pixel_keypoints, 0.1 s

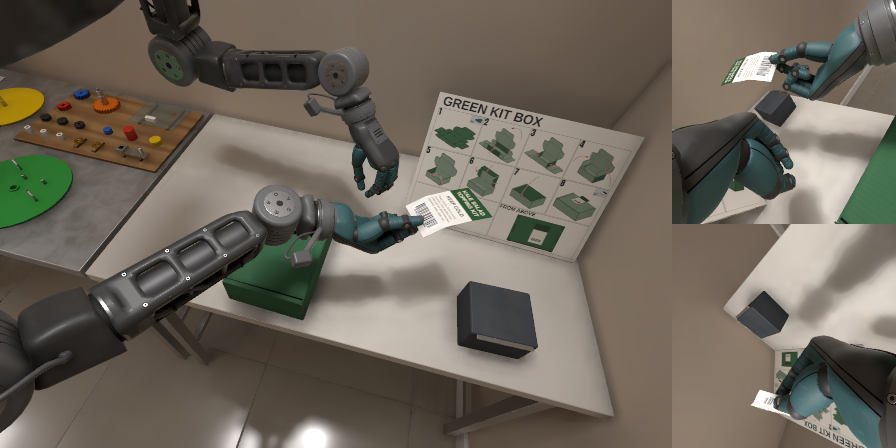R 128 0 532, 94 -26 -23, 33 48 82, 0, tips 15 39 124, 17 49 125, 6 45 63, -10 43 55. L 62 -74 679, -11 64 76, -76 -55 35, 6, tips 15 -36 124, 21 -57 125, 4 -57 125, -13 -58 122. Base. Camera 1455, 7 -61 -79

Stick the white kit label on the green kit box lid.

R509527498579495498580504498t503514495i502486495m500500500r500500500 L542372498526442497533449500t500500500i500500500m500500500r500500500 B458500500
